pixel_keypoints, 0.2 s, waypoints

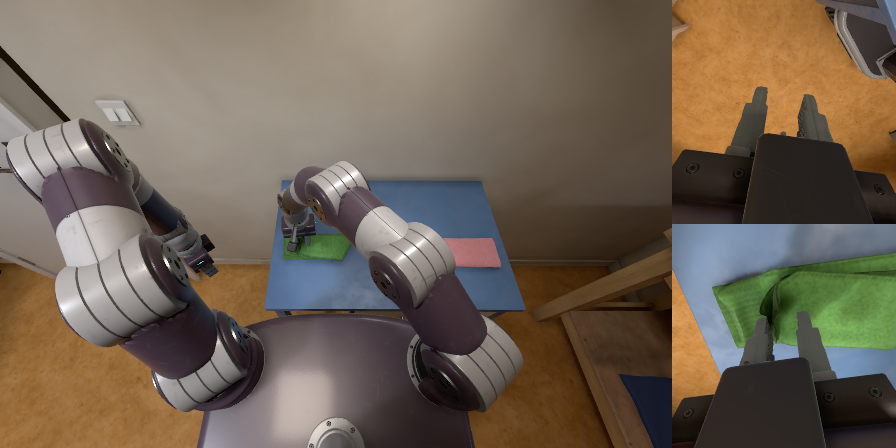R -109 57 902, 0 53 85, 99 -10 6, 26. L -355 118 779, 0 52 85, 64 65 -40, 33. Base. Head 0 58. Camera 1640, 0 -53 -85

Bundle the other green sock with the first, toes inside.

R459489482455521484473519484 L353532500
